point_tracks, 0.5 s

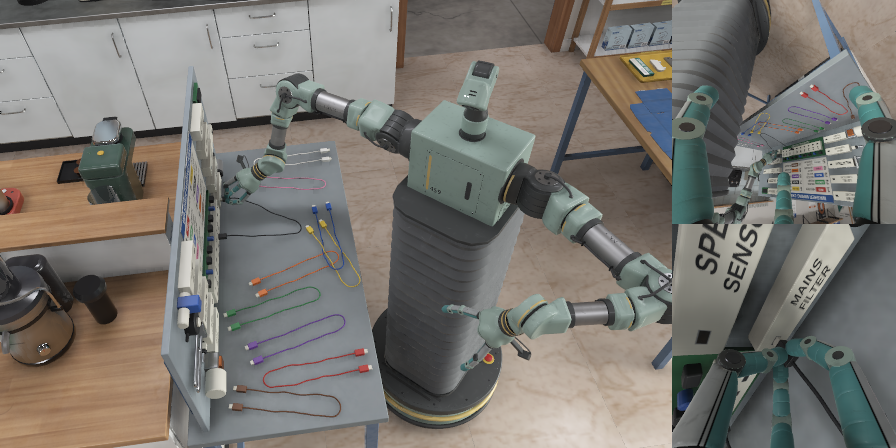R -391 -97 2003, -76 52 40, 64 46 62, 5, tips 0 -4 141, 13 3 144, -14 3 144. L 328 270 1363, -37 32 87, -22 88 -42, 142, tips 0 82 147, 71 -41 147, -71 -41 147. Base. Camera 1491, -4 -67 -74
0: (249.9, 177.7, 1.955)
1: (224.1, 194.3, 1.995)
2: (229.5, 197.7, 2.011)
3: (0.000, -0.004, 0.141)
4: (0.013, 0.003, 0.144)
5: (-0.014, 0.003, 0.144)
10: (499.2, 324.8, 1.259)
11: (464.4, 365.4, 1.329)
12: (472.0, 301.7, 1.397)
13: (0.000, 0.082, 0.147)
14: (0.071, -0.041, 0.147)
15: (-0.071, -0.041, 0.147)
base: (0.000, 0.000, 0.000)

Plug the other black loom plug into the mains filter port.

0: (247.8, 177.8, 1.954)
1: (221.1, 193.8, 1.991)
2: (228.3, 198.4, 2.012)
3: (0.000, 0.002, 0.138)
4: (-0.022, -0.006, 0.118)
5: (0.021, -0.006, 0.118)
10: (499.6, 325.0, 1.259)
11: (464.8, 365.6, 1.329)
12: (472.4, 301.9, 1.397)
